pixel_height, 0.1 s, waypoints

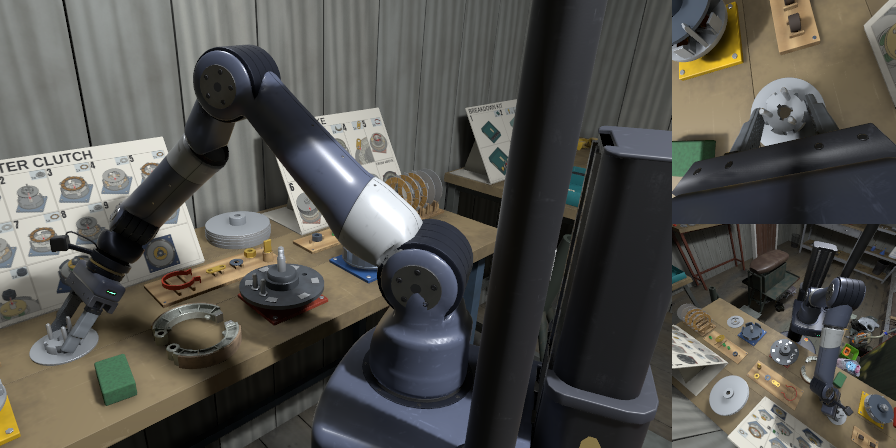R -454 497 680, -48 75 -46, -69 1 72, 57. Base. Camera 517, 0 39 92, 100 -1 0

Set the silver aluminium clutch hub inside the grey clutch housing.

R063328034499500501490
